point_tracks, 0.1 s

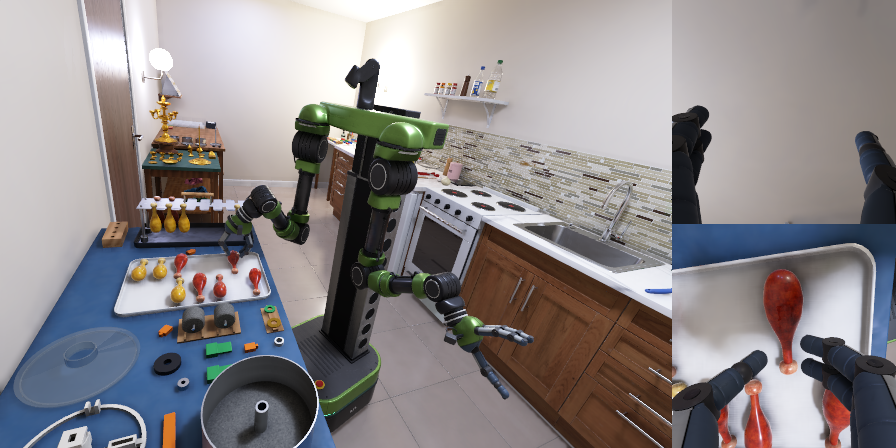R -370 103 1107, -26 86 44, 90 6 43, 29, tips 0 -24 146, 12 23 147, -12 22 146. L 388 313 665, 48 34 -81, -11 94 33, 126, tips 0 75 145, 12 -74 147, -12 -74 147. Base. Camera 652, 15 -91 -39
0: (238.0, 222.9, 1.055)
1: (226.9, 251.0, 1.096)
2: (241.0, 251.2, 1.117)
3: (0.000, -0.024, 0.146)
4: (0.012, 0.023, 0.147)
5: (-0.012, 0.022, 0.146)
10: (465.9, 330.9, 0.762)
11: (501.6, 390.2, 0.689)
12: (521.6, 338.0, 0.641)
13: (0.000, 0.075, 0.145)
14: (0.012, -0.074, 0.147)
15: (-0.012, -0.074, 0.147)
base: (0.000, 0.000, 0.000)

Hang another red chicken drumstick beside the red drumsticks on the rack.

0: (238.1, 224.0, 1.056)
1: (227.0, 252.0, 1.098)
2: (241.0, 252.2, 1.119)
3: (0.000, -0.022, 0.145)
4: (0.012, 0.022, 0.146)
10: (465.9, 331.0, 0.762)
11: (501.7, 390.3, 0.689)
12: (521.6, 338.0, 0.642)
